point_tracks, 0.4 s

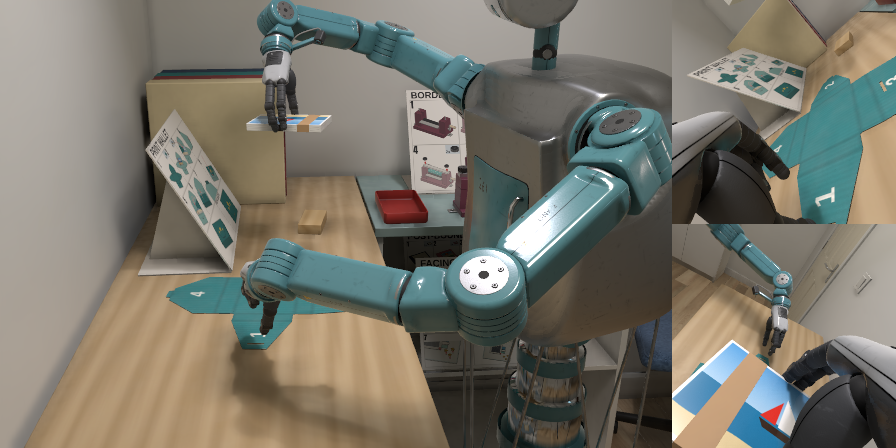R -98 -210 1420, 16 94 29, -21 32 -92, 95, tips 15 -13 122, 22 96 125, 5 97 125. L -126 148 1160, -13 78 61, 38 61 -69, 27, tips 15 -18 124, 15 -76 125, 6 -43 74. Base. Camera 590, 0 -94 -34
0: (275.2, 58.0, 1.386)
1: (293.7, 113.6, 1.473)
2: (277.8, 123.9, 1.367)
3: (0.015, -0.013, 0.122)
4: (0.022, 0.096, 0.125)
5: (0.005, 0.097, 0.125)
10: (263.3, 258.4, 1.086)
11: (262.4, 323.3, 1.144)
12: (253.6, 303.1, 1.176)
13: (0.015, -0.018, 0.124)
14: (0.015, -0.076, 0.125)
15: (0.006, -0.043, 0.074)
base: (0.000, 0.000, 0.000)

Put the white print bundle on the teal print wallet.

0: (271.4, 71.8, 1.363)
1: (294.4, 129.1, 1.434)
2: (266.3, 138.2, 1.352)
3: (0.014, -0.001, 0.124)
4: (0.021, 0.077, 0.126)
5: (0.004, 0.087, 0.125)
10: (263.4, 258.4, 1.086)
11: (262.5, 323.3, 1.144)
12: (253.7, 303.1, 1.176)
13: (0.015, -0.017, 0.124)
14: (0.014, -0.076, 0.125)
15: (0.006, -0.044, 0.074)
